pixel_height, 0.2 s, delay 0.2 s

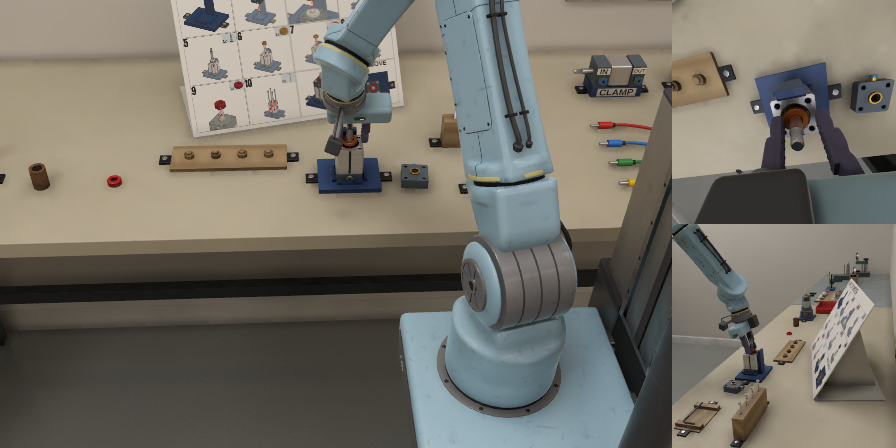R 18 806 1158, -1 96 28, 100 0 4, 32. Camera 901, 1 66 75, 100 -1 0

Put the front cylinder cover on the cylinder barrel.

R341134095500500500508
